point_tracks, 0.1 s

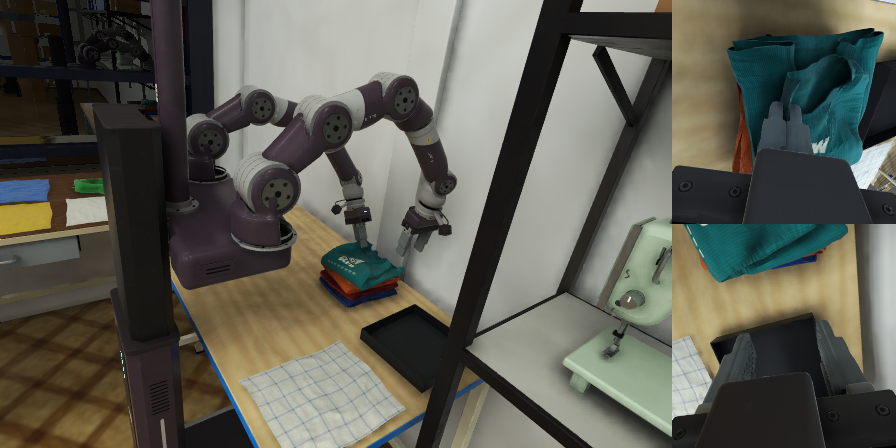R 208 68 1098, -23 80 55, 83 -13 54, 58. L 90 69 1332, 17 98 3, 48 -6 -87, 4. Base. Camera 711, 11 -91 -41
0: (424.6, 212.4, 1.032)
1: (398.9, 249.7, 1.077)
2: (419.2, 245.0, 1.119)
10: (355.4, 208.6, 1.328)
11: (363.4, 243.3, 1.322)
12: (359.6, 243.4, 1.342)
base: (0.000, 0.000, 0.000)

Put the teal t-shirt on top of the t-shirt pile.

10: (355.0, 208.8, 1.329)
11: (363.8, 243.4, 1.318)
12: (358.4, 243.6, 1.348)
